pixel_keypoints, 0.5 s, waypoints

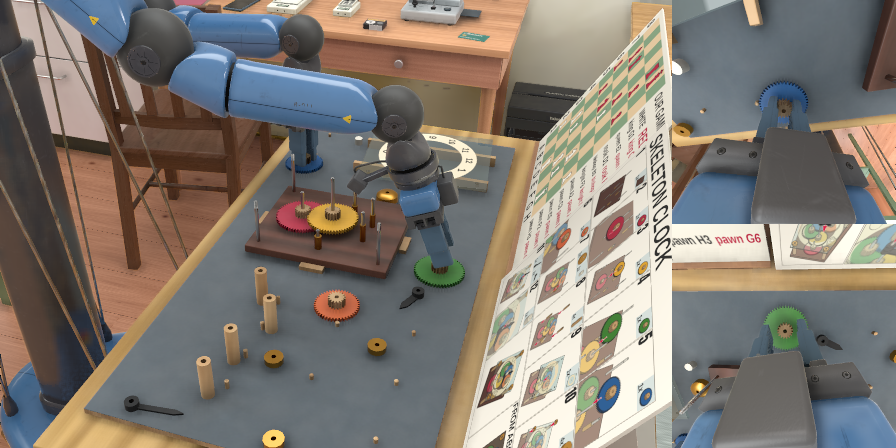R 154 36 1074, 34 80 49, -14 56 -82, 37. L -58 -126 1359, -1 83 56, -62 44 -65, 19. Base. Camera 685, 0 -83 -56

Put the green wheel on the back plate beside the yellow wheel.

R579451512604535511602569511 L466307500464400505471394495 B500501500
